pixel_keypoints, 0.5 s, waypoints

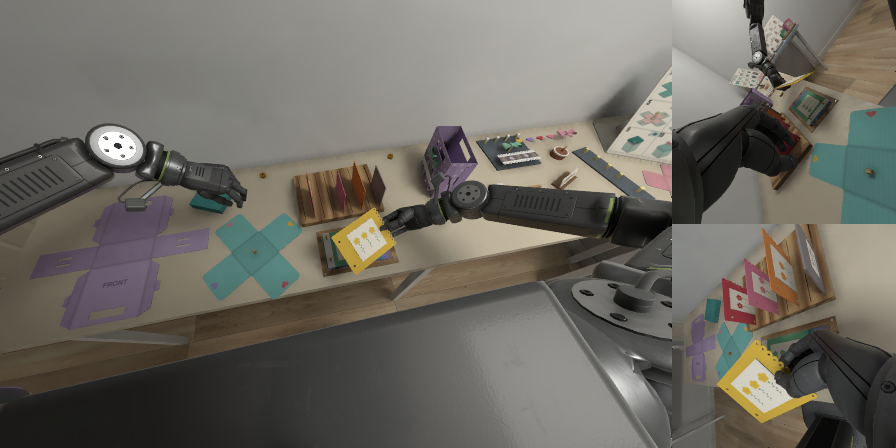R 116 11 561, -87 49 -9, -18 -15 97, 0, tips 14 38 101, 18 48 103, 3 47 101, -10 55 102, -23 56 92. L -231 -49 506, 12 38 92, -99 9 9, 11, tips 13 -27 105, 20 -51 105, 5 -51 105, -8 -34 55, -18 -33 50. Base. Head -12 60. Camera 1419, 0 -50 -87

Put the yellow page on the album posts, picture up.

R592492549548507594548510589t500513493i500493498m501495498r500500500l500500500 L360419499389467500405464499t500500500i500500500m500500500r500500500l500500500 B500500500 E500500
